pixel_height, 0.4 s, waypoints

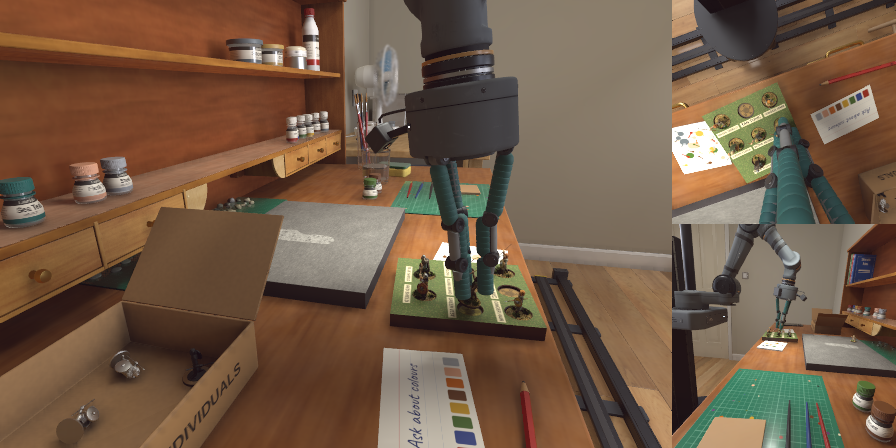R 138 194 373, 12 99 -7, 12 -8 -99, 13. Base. Camera 245, -1 32 95, 100 2 0

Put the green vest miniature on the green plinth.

R469285047499501502496 B500500500
